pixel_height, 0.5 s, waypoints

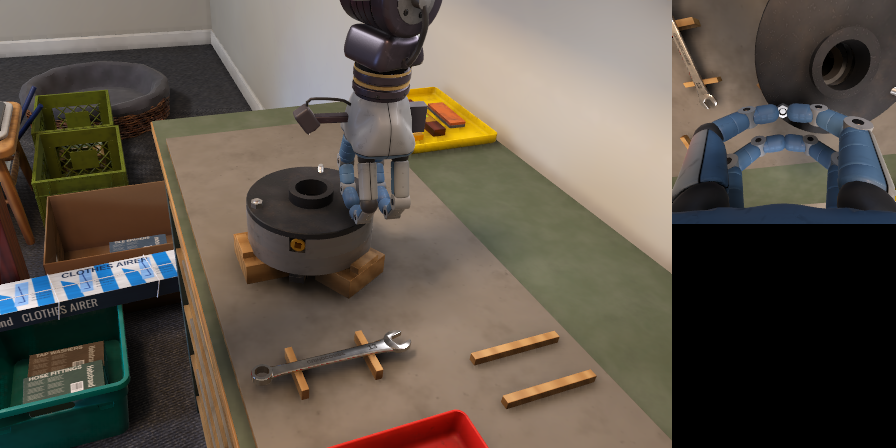R 55 375 583, -1 100 0, -23 0 97, 7, tips 18 -12 131, 18 11 131, -18 6 129, -18 -6 129. Base. Camera 483, 2 56 83, 100 -4 0

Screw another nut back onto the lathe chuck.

R363220106500626500493t500508495i500487492m500490494r500510494 B500500500
